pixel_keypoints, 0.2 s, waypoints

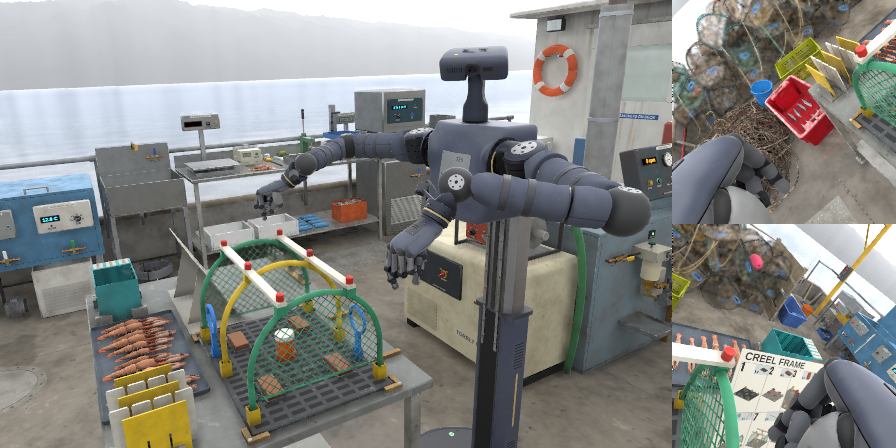R -236 -23 1618, -18 96 23, -98 -19 4, 0, tips 21 43 80, 18 44 123, 6 44 75, -10 40 66, -22 39 60. L 145 119 1022, 3 95 30, 93 -14 35, 18, tips 15 -23 124, 15 -71 126, 7 -43 74, -10 -41 66, -22 -39 60. Base. Camera 829, -3 -96 -29

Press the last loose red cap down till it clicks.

R443439505441493507436490508t500501500i500501500m500500500r500500500l500500501 L569502500577581501559587499t500500500i500501500m500500500l500500500 B500500500
